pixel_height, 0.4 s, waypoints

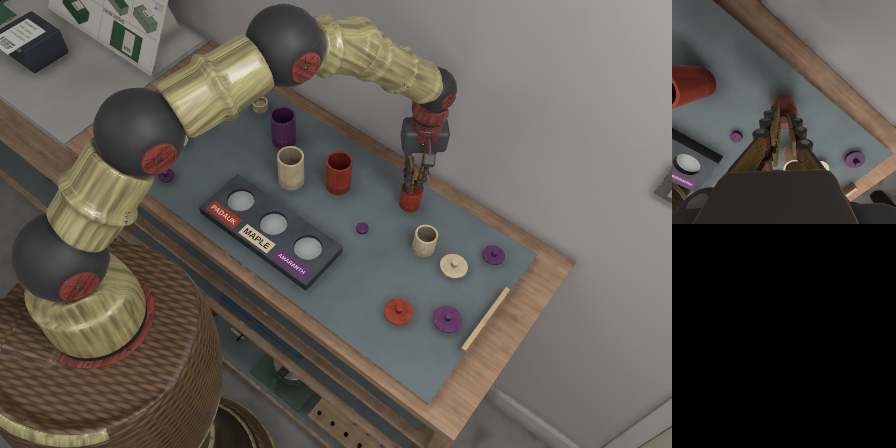R 212 1125 884, 0 100 0, 100 0 3, 11. Base. Camera 1232, 3 83 56, 100 -3 0

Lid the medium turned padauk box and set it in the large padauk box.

R367136209500500500489 B500500500
